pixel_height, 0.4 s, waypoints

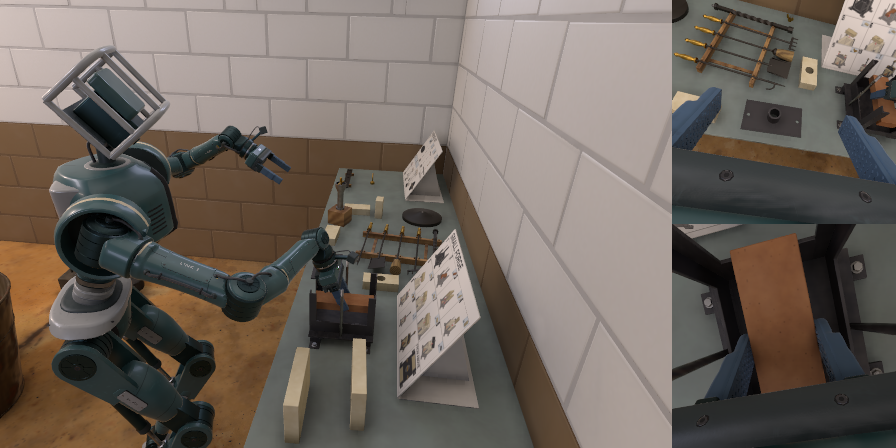R 44 734 1005, 42 91 -5, -12 0 -99, 55. L -168 483 1367, 83 55 -11, -13 0 -99, 110. Base. Camera 826, 1 44 90, 100 -2 0

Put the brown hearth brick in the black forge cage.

R344306068500499499490 L282173343 B500500500
